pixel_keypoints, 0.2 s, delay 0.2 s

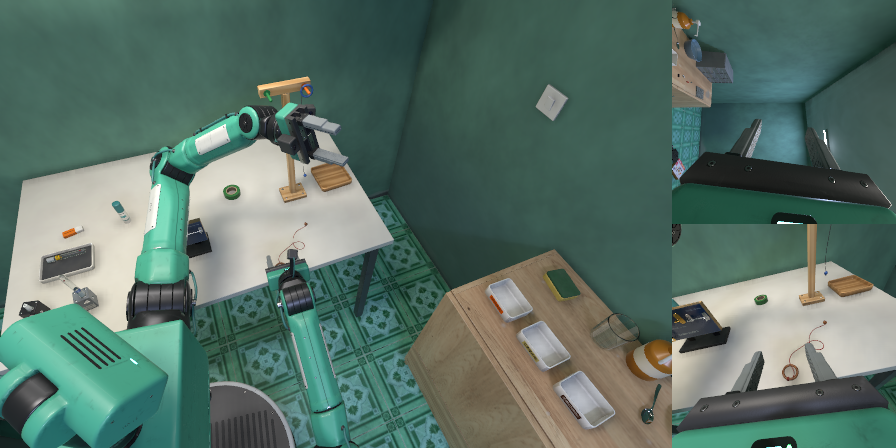R -161 97 1048, -32 -42 85, 94 -24 24, 61. L 2 -147 667, 80 35 -49, -20 -61 -76, 65. Camera 1025, 4 -61 -79

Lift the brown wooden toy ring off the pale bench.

R454591532 L454383542495380547503428543
